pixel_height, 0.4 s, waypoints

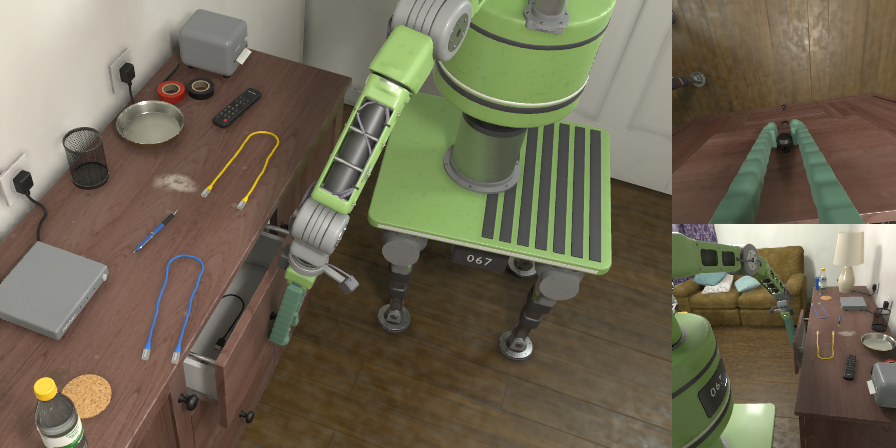R -15 1273 891, -17 98 6, -35 0 -94, 26. Camera 1336, 5 74 67, 100 -7 0

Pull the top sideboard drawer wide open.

R359350064496499487474
